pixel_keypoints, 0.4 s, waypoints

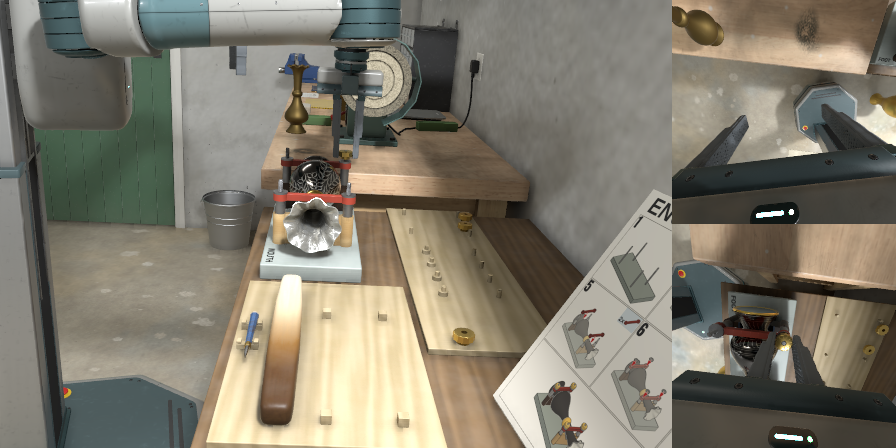R 20 -150 1301, -5 94 33, 100 5 1, 29. L -248 -395 1587, -6 94 33, 27 33 -91, 128. Base. Camera 1237, 5 -94 -33

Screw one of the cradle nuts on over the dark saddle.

R512304500506390506511393494 L402191500 B500500500
